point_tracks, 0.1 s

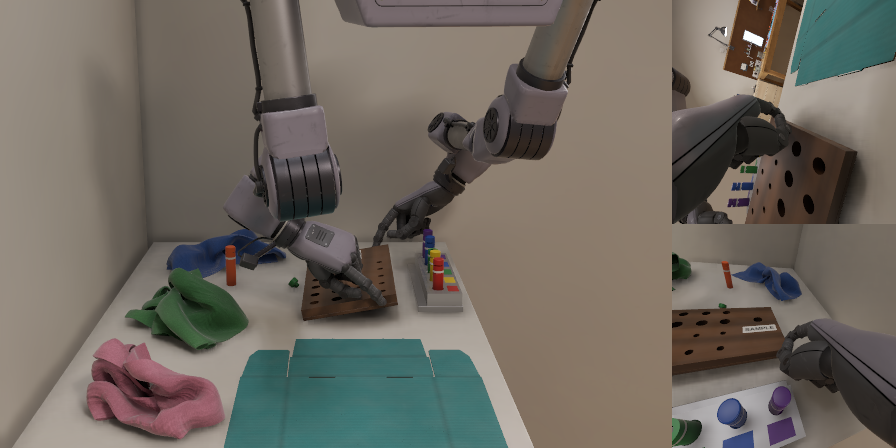R 135 48 1739, -15 98 -13, -82 -5 56, 0, tips 32 78 94, 26 110 121, 5 40 64, -11 38 59, -27 36 54. L 24 116 1516, 39 71 59, -84 2 54, 0, tips 33 -78 94, 26 -110 122, 5 -40 64, -11 -38 59, -27 -36 55. Base. Camera 533, 0 -97 -25
0: (414.9, 186.6, 1.755)
1: (411.0, 248.7, 1.734)
2: (401.8, 248.0, 1.745)
3: (0.032, 0.078, 0.094)
4: (0.026, 0.110, 0.121)
5: (0.005, 0.040, 0.064)
6: (-0.011, 0.038, 0.059)
7: (-0.027, 0.036, 0.054)
10: (319.9, 242.7, 1.446)
11: (344.1, 293.1, 1.522)
12: (354.4, 293.3, 1.511)
13: (0.033, -0.078, 0.094)
14: (0.026, -0.110, 0.122)
15: (0.005, -0.040, 0.064)
16: (-0.011, -0.038, 0.059)
17: (-0.027, -0.036, 0.055)
base: (0.000, 0.000, 0.000)

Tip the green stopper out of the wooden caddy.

0: (412.5, 194.0, 1.755)
1: (411.0, 256.3, 1.733)
2: (401.7, 256.0, 1.744)
4: (0.025, 0.100, 0.124)
6: (-0.011, 0.037, 0.059)
7: (-0.027, 0.037, 0.054)
10: (322.2, 248.5, 1.453)
11: (343.7, 298.8, 1.529)
12: (354.0, 299.4, 1.519)
14: (0.025, -0.097, 0.125)
16: (-0.011, -0.038, 0.060)
17: (-0.027, -0.036, 0.054)
